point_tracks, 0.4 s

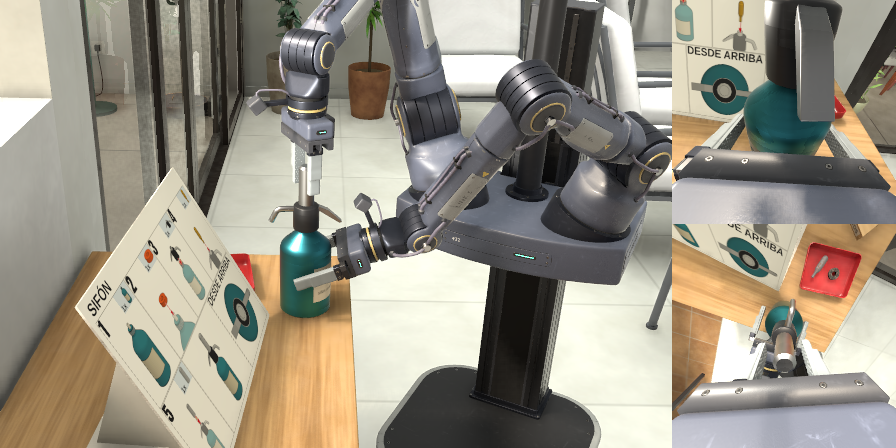R -51 -73 1372, -3 90 43, -45 -40 80, 50. L -61 77 1443, -94 31 12, -3 -43 90, 110. Base. Camera 773, 3 -90 -43
0: (305.9, 113.3, 1.321)
1: (313.8, 188.0, 1.345)
2: (296.7, 173.5, 1.400)
10: (364.4, 245.3, 1.429)
11: (301.5, 249.1, 1.501)
12: (300.8, 283.8, 1.384)
base: (0.000, 0.000, 0.000)

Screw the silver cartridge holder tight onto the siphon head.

0: (307.6, 87.3, 1.303)
1: (315.4, 163.5, 1.327)
2: (298.1, 149.8, 1.383)
10: (388.5, 242.0, 1.428)
11: (324.4, 246.1, 1.500)
12: (325.8, 280.5, 1.383)
